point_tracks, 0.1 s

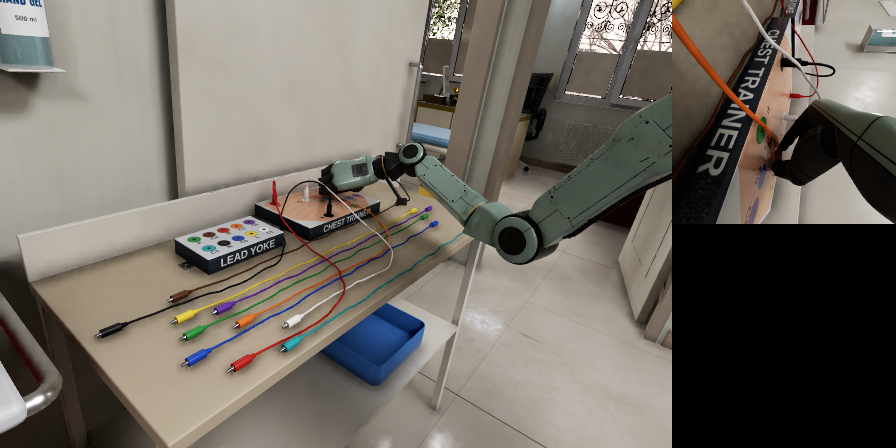R -20 -95 1153, -51 20 84, -85 3 -52, 8, tips 18 37 148, 21 75 150, 8 53 90, -13 49 80. Base. Camera 424, 9 -91 -40
0: (350.8, 177.5, 1.052)
1: (332.3, 190.1, 1.160)
2: (323.9, 190.0, 1.145)
3: (0.018, 0.037, 0.148)
4: (0.021, 0.075, 0.150)
5: (0.008, 0.053, 0.090)
6: (-0.013, 0.049, 0.080)
base: (0.000, 0.000, 0.000)

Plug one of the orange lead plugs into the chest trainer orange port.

0: (350.8, 178.0, 1.054)
1: (332.3, 190.7, 1.161)
2: (324.0, 190.6, 1.147)
3: (0.021, 0.037, 0.148)
4: (0.021, 0.074, 0.150)
5: (0.008, 0.052, 0.090)
